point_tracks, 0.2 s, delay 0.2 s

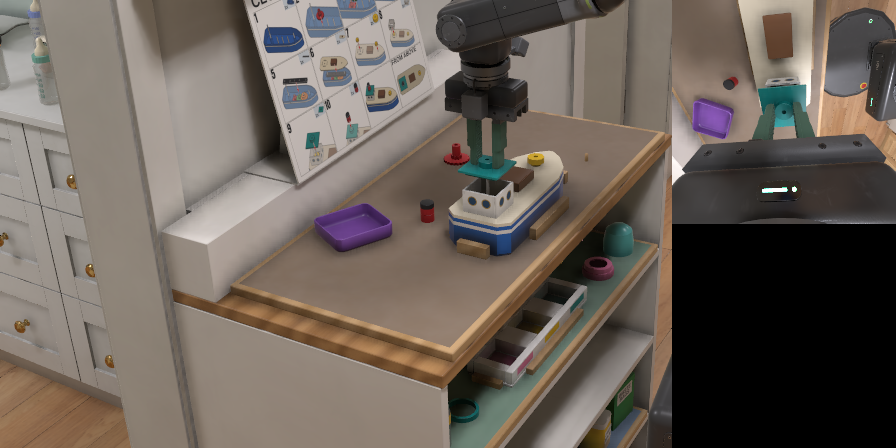R 222 -98 1644, 8 88 47, 82 20 -53, 25. Base. Camera 857, -8 -88 -47
0: (484.8, 79.3, 1.588)
1: (472.7, 153.6, 1.656)
2: (500.0, 158.9, 1.632)
base: (0.000, 0.000, 0.000)

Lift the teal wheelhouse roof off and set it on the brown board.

0: (455.7, 69.1, 1.622)
1: (452.2, 143.7, 1.683)
2: (464.0, 146.0, 1.672)
